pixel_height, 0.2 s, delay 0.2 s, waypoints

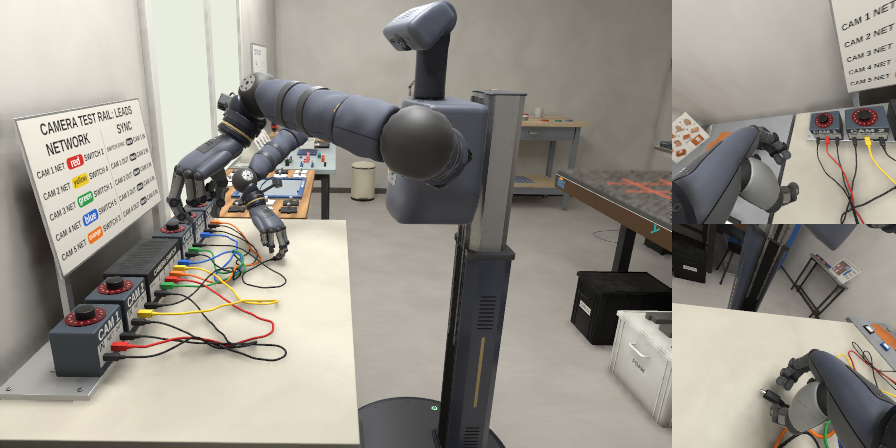R -165 514 1320, 5 100 4, 68 0 -73, 27, tips 15 26 124, 23 67 125, 7 67 125, -10 40 66, -22 39 60. L -226 243 797, -5 100 6, 81 0 59, 33, tips 15 -22 124, 23 -71 125, 6 -71 125, -10 -40 66, -22 -39 59. Base. Camera 544, 0 31 95, 100 -1 0

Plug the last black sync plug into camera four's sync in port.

R275255014500500500493t501505499i500496499m500497499r500500499l500500500 L200212301500498499499t500500501i500501500m500500500r500500500l500500499 B500500501
